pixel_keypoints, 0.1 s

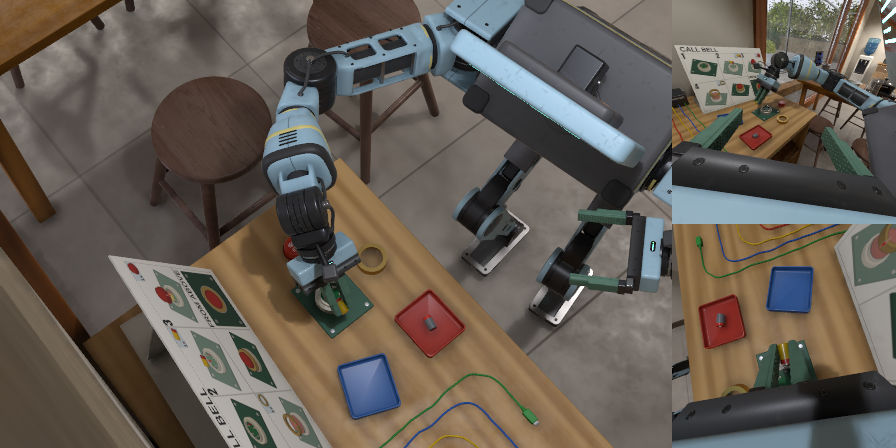R 9 140 1706, 31 77 55, -83 50 -24, 14. L 389 37 1559, -96 -11 27, 24 -83 51, 110. Base. Camera 2481, -1 -43 -90

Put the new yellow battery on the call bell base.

R472517513502586513490599514 L821546500
